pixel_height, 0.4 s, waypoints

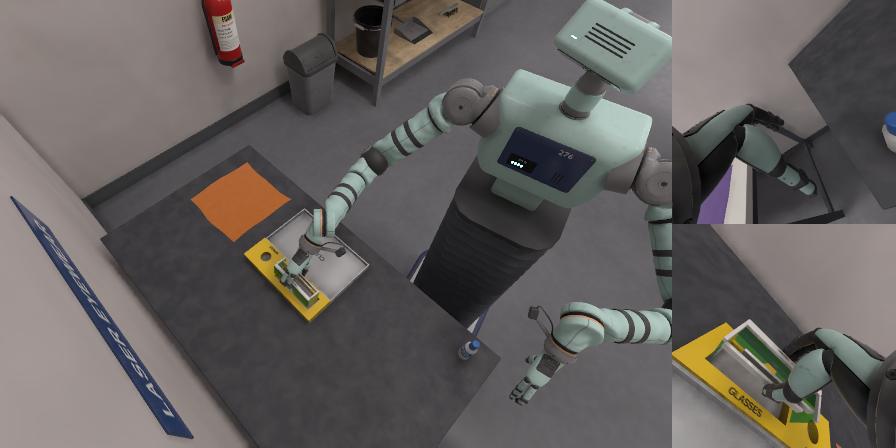R -96 1002 451, -11 99 -8, -71 -14 -69, 39, tips 13 13 104, 17 64 105, 3 65 105. L 454 925 169, 0 100 0, 56 0 83, 81, tips 13 10 103, 18 -89 104, 3 -90 105. Base. Camera 1083, 2 84 54, 100 -2 0

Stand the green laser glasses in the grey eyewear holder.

R296280073500500500486t501520496i500487498m500492498 L522377158500499500500 B500499500
